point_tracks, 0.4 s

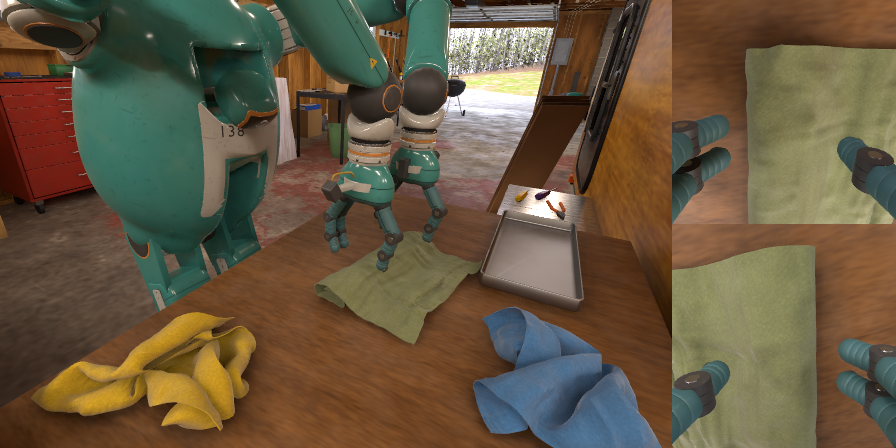R 38 43 575, -5 91 42, -74 -32 59, 70, tips 0 -44 146, 12 43 147, -12 42 147. L 130 4 665, -4 91 41, 74 30 -60, 69, tips 0 44 145, 12 -43 147, -12 -43 146. Base. Camera 1138, 3 -91 -41
0: (365.5, 177.7, 0.525)
1: (381.9, 260.4, 0.548)
2: (338.0, 240.1, 0.601)
3: (0.000, -0.044, 0.146)
4: (0.012, 0.043, 0.147)
5: (-0.012, 0.042, 0.147)
10: (413.9, 161.6, 0.616)
11: (427.3, 233.0, 0.639)
12: (385.6, 218.2, 0.692)
13: (0.000, 0.044, 0.145)
14: (0.012, -0.043, 0.147)
15: (-0.012, -0.043, 0.146)
base: (0.000, 0.000, 0.000)

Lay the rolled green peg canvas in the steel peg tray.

0: (364.3, 196.2, 0.536)
1: (381.1, 276.7, 0.559)
2: (337.7, 255.4, 0.613)
5: (-0.012, 0.043, 0.147)
10: (411.4, 178.2, 0.627)
11: (425.4, 247.8, 0.649)
12: (384.2, 232.4, 0.703)
